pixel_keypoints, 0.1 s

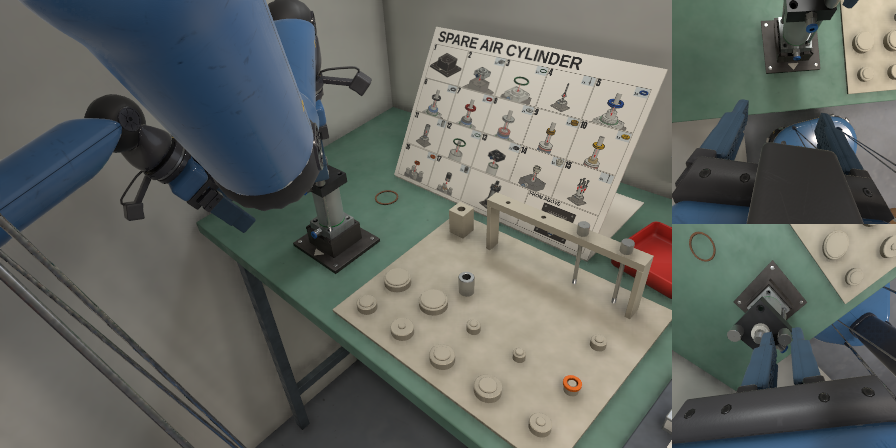R -29 -88 844, 16 78 61, 18 58 -79, 20. L -161 -26 847, 58 48 66, 44 50 -74, 80. Base. Camera 1431, -15 -77 -61

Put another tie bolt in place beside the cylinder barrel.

R466313499474411498489424503 L341413500 B500500500
